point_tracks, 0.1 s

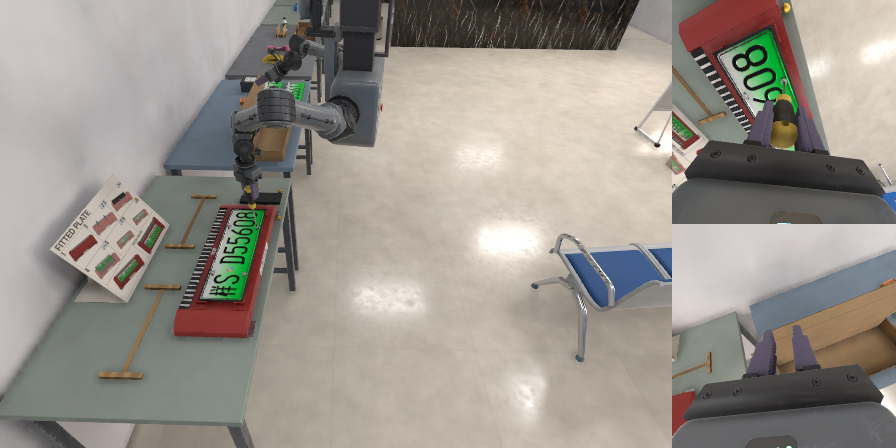R -372 -699 1861, -82 25 51, 27 -63 73, 26. L -321 -115 1435, -1 76 66, 84 36 -41, 31. Base. Camera 1100, 1 -76 -66
0: (277.3, 69.2, 1.799)
1: (257.1, 82.0, 1.844)
2: (261.0, 78.7, 1.878)
10: (245.4, 165.3, 1.356)
11: (255.2, 194.7, 1.424)
12: (245.1, 190.3, 1.445)
base: (0.000, 0.000, 0.000)

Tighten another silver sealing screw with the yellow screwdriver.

0: (277.4, 69.2, 1.800)
1: (257.2, 82.0, 1.844)
2: (261.0, 78.7, 1.878)
10: (245.7, 165.7, 1.358)
11: (253.2, 195.4, 1.424)
12: (247.6, 190.4, 1.448)
